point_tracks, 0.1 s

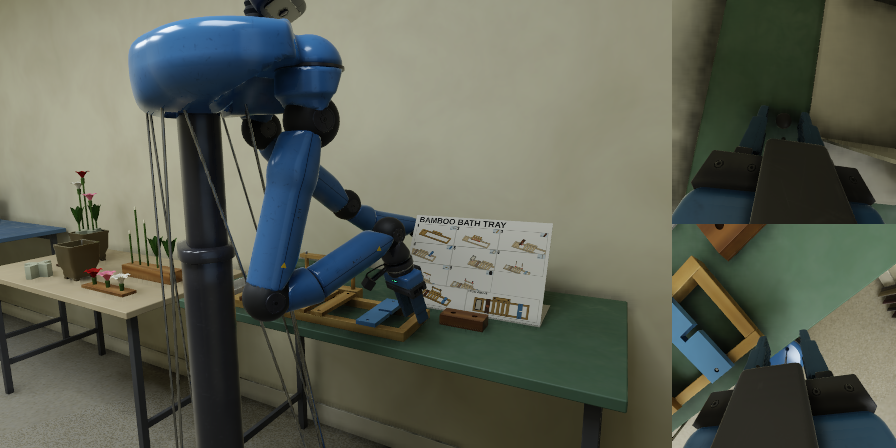R 194 219 1142, 32 89 32, 50 13 -86, 44. L 408 204 1629, 51 84 -16, -53 16 -83, 44. Base. Camera 1306, -2 -99 -17
0: (400.4, 270.4, 1.103)
1: (405.7, 308.6, 1.169)
2: (422.5, 316.2, 1.115)
10: (432.9, 252.1, 1.648)
11: (448.6, 283.8, 1.602)
12: (454.5, 279.0, 1.655)
base: (0.000, 0.000, 0.000)

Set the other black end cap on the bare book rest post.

0: (400.3, 270.4, 1.103)
1: (405.7, 308.6, 1.169)
2: (422.5, 316.2, 1.115)
10: (432.9, 252.2, 1.648)
11: (450.5, 282.4, 1.619)
12: (452.7, 280.6, 1.639)
base: (0.000, 0.000, -0.001)
